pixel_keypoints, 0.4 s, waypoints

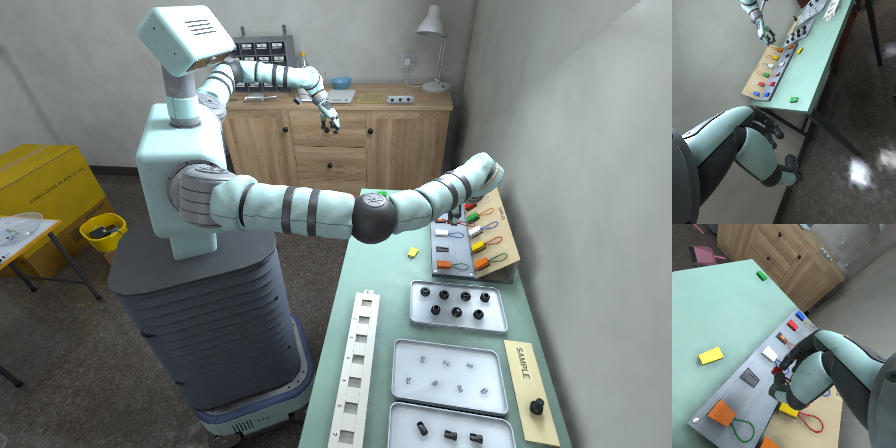R 304 -4 900, -4 86 51, 16 -50 85, 0, tips 14 28 90, 16 46 92, 5 36 59. L -19 -346 1294, 6 78 62, -75 -38 55, 16, tips 14 -19 90, 14 -60 92, 5 -36 62. Base. Camera 688, -6 -78 -62

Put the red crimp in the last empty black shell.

R619456540612516540611512532t500502499i500499499m500500500 L492316500490361502499365497t501500501i500500500m500499500 B500500500
